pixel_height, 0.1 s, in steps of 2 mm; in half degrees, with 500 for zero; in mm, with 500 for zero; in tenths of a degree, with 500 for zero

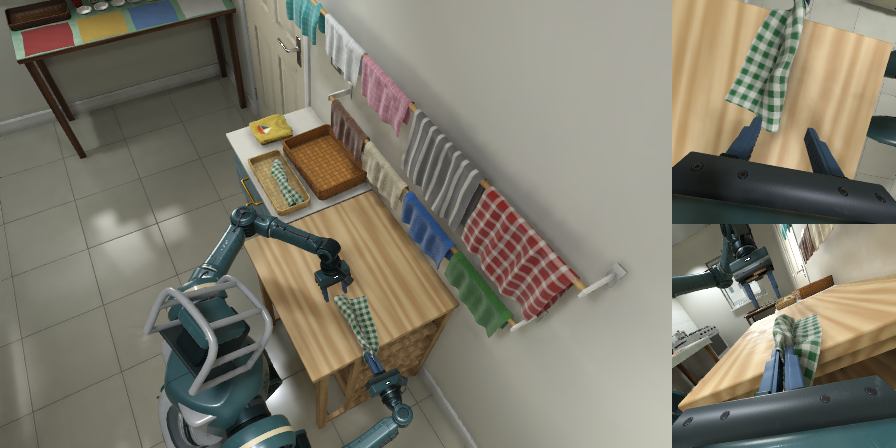R 164 1490 539, -44 0 90, 88 18 43, 5. L 46 1415 730, 13 97 -22, -88 1 -47, 60. Base. Camera 1510, 3 81 59, 100 -3 0

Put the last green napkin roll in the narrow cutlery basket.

R370355011493500516499 L335293047 B500500500
